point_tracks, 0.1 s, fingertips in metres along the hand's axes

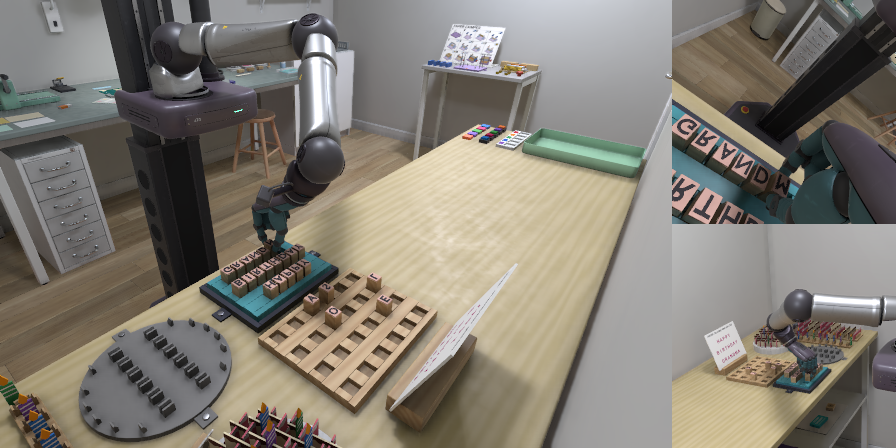R -130 40 813, -4 86 51, -78 -34 52, 6, tips 16 34 124, 16 64 125, 6 46 63, -11 43 56, -22 41 51. Camera 503, 2 -86 -51
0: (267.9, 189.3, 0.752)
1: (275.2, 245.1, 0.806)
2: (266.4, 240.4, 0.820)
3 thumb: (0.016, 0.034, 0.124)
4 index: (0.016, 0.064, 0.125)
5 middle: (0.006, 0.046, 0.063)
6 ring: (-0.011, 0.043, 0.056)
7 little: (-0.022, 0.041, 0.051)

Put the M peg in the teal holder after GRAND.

0: (268.4, 195.7, 0.759)
1: (274.7, 250.0, 0.815)
2: (267.9, 246.3, 0.825)
3 thumb: (0.022, 0.071, 0.105)
4 index: (0.023, 0.025, 0.104)
6 ring: (-0.011, 0.043, 0.055)
7 little: (-0.021, 0.041, 0.052)
